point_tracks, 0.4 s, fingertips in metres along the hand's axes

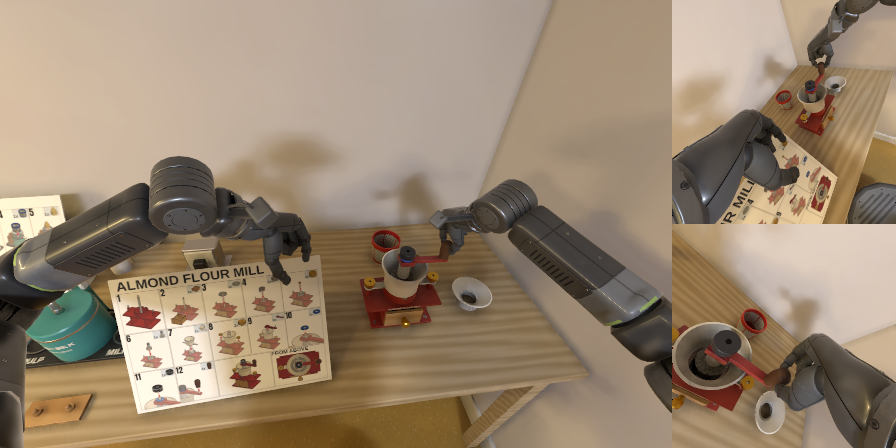R 268 52 663, 9 75 65, -12 -64 76, 9, tips 11 31 123, 15 66 125, 6 45 63, -10 43 56, -22 41 51. L -71 74 487, 23 83 50, -49 54 -68, 27, tips 15 -18 125, 15 -76 125, 6 -44 74, -10 -41 66, -21 -40 59. Base. Camera 693, 0 -78 -63
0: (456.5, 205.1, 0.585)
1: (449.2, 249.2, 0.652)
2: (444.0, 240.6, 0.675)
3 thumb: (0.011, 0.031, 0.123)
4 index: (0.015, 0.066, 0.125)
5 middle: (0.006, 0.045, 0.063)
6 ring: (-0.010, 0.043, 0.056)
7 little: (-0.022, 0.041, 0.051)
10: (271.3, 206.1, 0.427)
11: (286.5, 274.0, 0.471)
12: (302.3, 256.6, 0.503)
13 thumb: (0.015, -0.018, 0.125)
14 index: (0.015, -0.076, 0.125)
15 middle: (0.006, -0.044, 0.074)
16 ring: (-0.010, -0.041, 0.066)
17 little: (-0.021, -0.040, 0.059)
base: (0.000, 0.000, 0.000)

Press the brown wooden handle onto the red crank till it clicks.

0: (457.5, 204.6, 0.585)
1: (450.3, 249.3, 0.651)
2: (444.6, 239.6, 0.676)
3 thumb: (0.011, 0.029, 0.122)
4 index: (0.016, 0.069, 0.126)
10: (271.6, 206.1, 0.427)
11: (286.7, 274.0, 0.471)
12: (302.6, 256.6, 0.503)
13 thumb: (0.016, -0.017, 0.124)
15 middle: (0.006, -0.044, 0.073)
17 little: (-0.022, -0.040, 0.058)
